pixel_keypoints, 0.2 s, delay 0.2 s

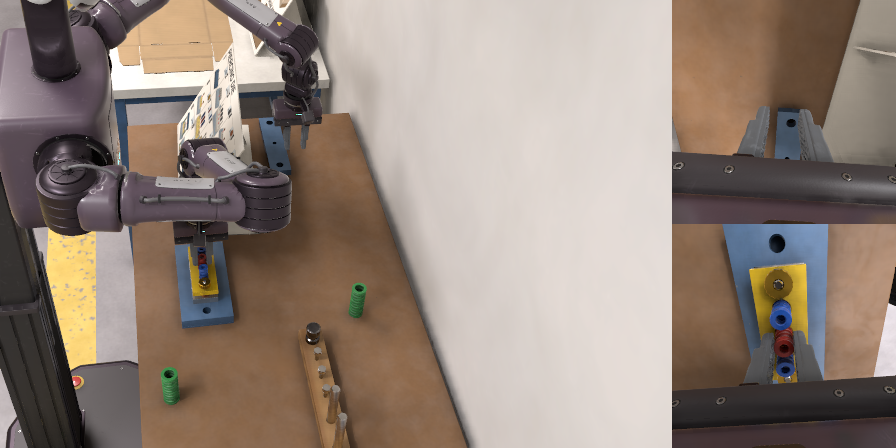R -290 74 1752, -8 71 70, -98 9 -20, 18. L -99 -196 1965, -9 71 70, -98 8 -20, 29. Base. Camera 1401, 8 -71 -70

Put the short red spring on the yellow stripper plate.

R364493501378549502354553501 L461319500 B500500500
